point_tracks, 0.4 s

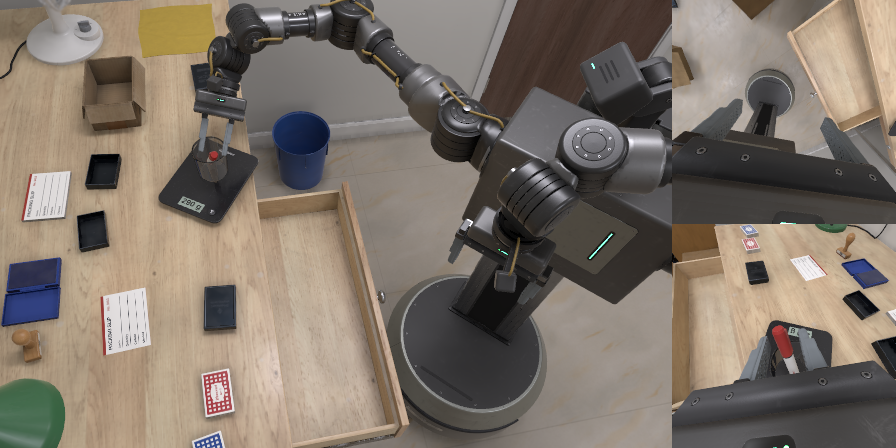R -278 -171 1255, -19 98 7, -96 -17 -22, 40. L 237 79 858, -5 53 84, -83 -50 26, 110. Camera 1276, 5 -53 -84
0: (221.3, 94.5, 1.246)
1: (225.5, 150.1, 1.261)
2: (198.7, 144.8, 1.248)
10: (513.4, 233.6, 0.756)
11: (451.1, 252.4, 0.875)
12: (526.8, 296.1, 0.841)

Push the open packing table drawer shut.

0: (222.1, 81.4, 1.232)
1: (226.3, 137.7, 1.248)
2: (199.3, 132.3, 1.234)
10: (513.5, 233.6, 0.756)
11: (451.1, 252.4, 0.875)
12: (526.9, 296.2, 0.841)
